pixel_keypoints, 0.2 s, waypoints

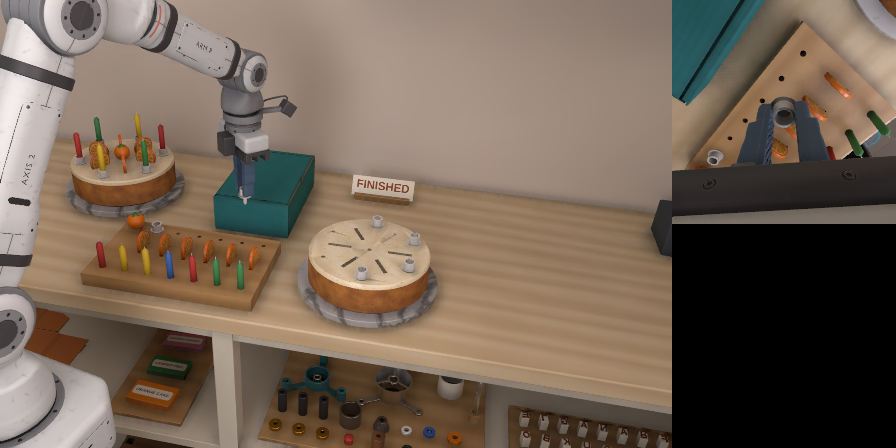R -170 -69 1268, -5 86 51, 55 45 -70, 18. Base. Camera 752, 4 -86 -52

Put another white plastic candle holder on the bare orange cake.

R439354490436441486442447495
